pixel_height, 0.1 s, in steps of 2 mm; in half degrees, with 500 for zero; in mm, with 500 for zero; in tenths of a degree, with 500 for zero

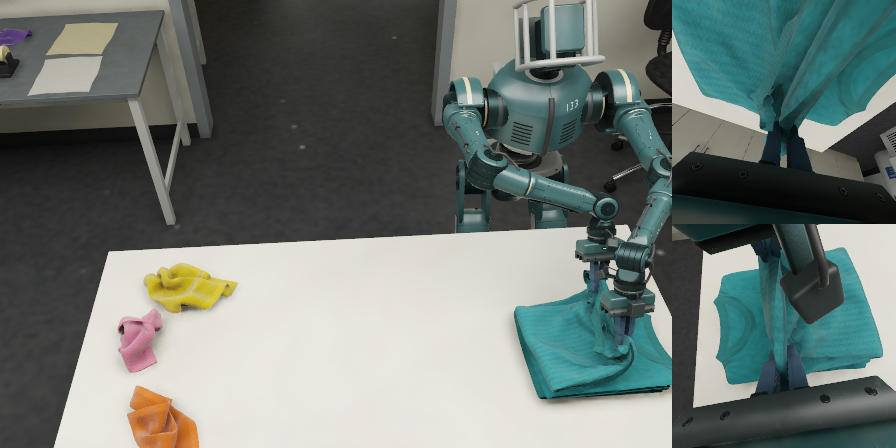R 615 1334 1069, 1 86 -52, -99 -8 -15, 11. L 630 1334 909, 1 90 -43, 98 6 16, 9. Base. Camera 2281, -3 71 70, 100 4 0

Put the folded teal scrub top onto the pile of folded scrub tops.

R601287467501501499496 L626340467500500500497 B500500500
